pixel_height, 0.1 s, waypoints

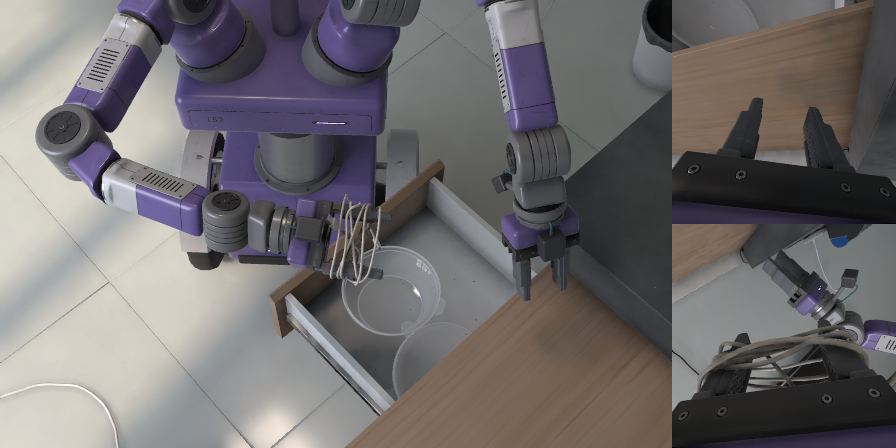R 31 1125 603, 98 -1 -20, 19 -30 94, 70. L 265 1185 569, 13 91 -41, 96 0 29, 45. Camera 1410, -2 87 49, 100 3 0

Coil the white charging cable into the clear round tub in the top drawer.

R378245285501499499503 L540283224500500500500
